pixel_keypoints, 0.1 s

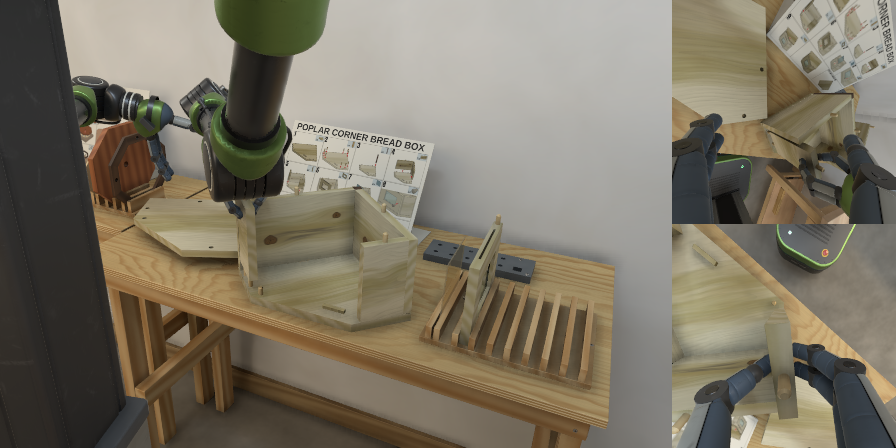R -191 -32 1181, -4 91 41, -94 10 -33, 14, tips 0 -17 144, 12 14 146, -12 14 146. L -327 -153 1258, 59 66 47, 81 -49 -33, 126, tips 0 75 145, 12 -74 147, -12 -74 147. Base. Camera 654, 2 -91 -42

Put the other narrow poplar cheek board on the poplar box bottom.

R408395506413476504404477507t500513495i500487495m500488495 L315338500 B500500500
